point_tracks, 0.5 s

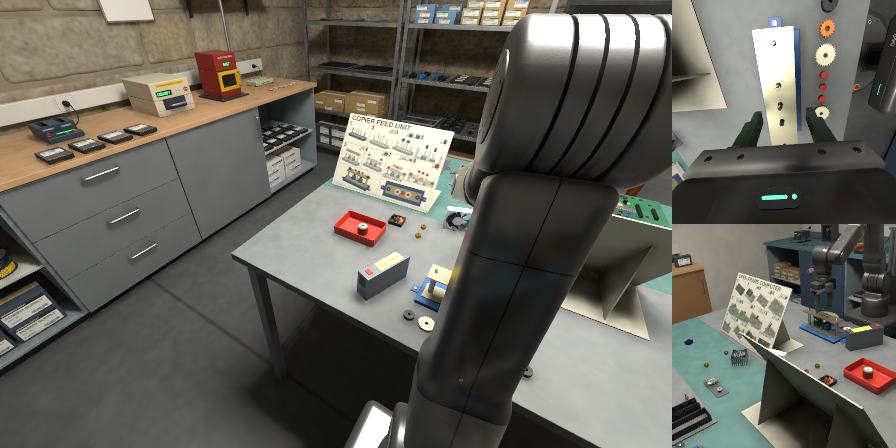R 318 119 663, 0 79 61, -53 52 -67, 62. Base. Camera 625, 0 -80 -61
0: (490.9, 234.6, 0.590)
1: (477.3, 264.0, 0.690)
2: (470.0, 286.8, 0.635)
base: (0.000, 0.000, 0.000)

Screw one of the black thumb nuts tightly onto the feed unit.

0: (442.7, 239.9, 0.578)
1: (434.5, 272.3, 0.670)
2: (426.7, 289.0, 0.631)
